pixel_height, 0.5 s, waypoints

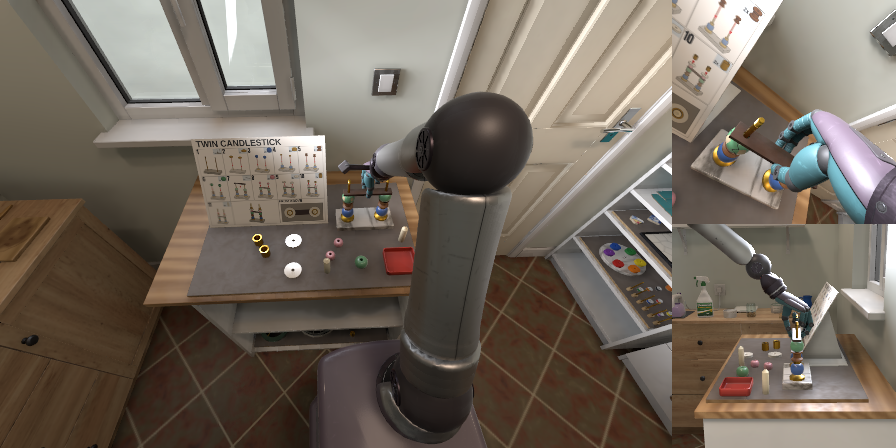R 102 587 601, 0 100 0, -5 0 100, 21, tips 15 28 124, 23 64 125, 6 64 125, -10 40 59, -21 40 53. Base. Head -4 52. Camera 753, 0 78 62, 100 0 0

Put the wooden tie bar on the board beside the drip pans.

R367185185500500500485t502523492i498488496m500489495r500502498l500501498 B500500500
